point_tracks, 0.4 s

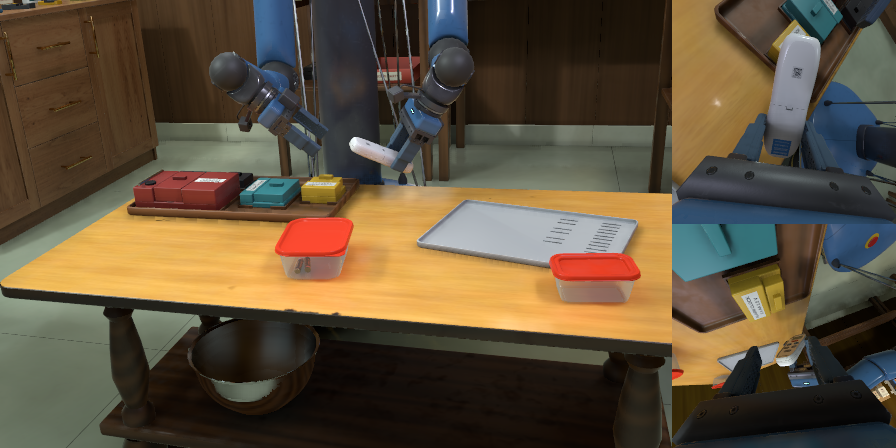R -40 -173 1499, 78 58 23, 19 -57 80, 66. L 124 -138 1516, -47 74 47, -18 -60 78, 49. Base. Camera 505, -6 -93 -36
0: (268.8, 102.8, 1.472)
1: (310.9, 149.2, 1.465)
2: (319.7, 129.2, 1.534)
10: (425.2, 109.5, 1.460)
11: (390.6, 148.0, 1.543)
12: (398.6, 165.7, 1.489)
base: (0.000, 0.000, 0.000)

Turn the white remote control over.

0: (279.7, 119.1, 1.485)
1: (337.1, 140.3, 1.463)
2: (339.0, 112.6, 1.519)
10: (434.2, 121.4, 1.483)
11: (380.1, 136.4, 1.541)
12: (383.6, 155.3, 1.501)
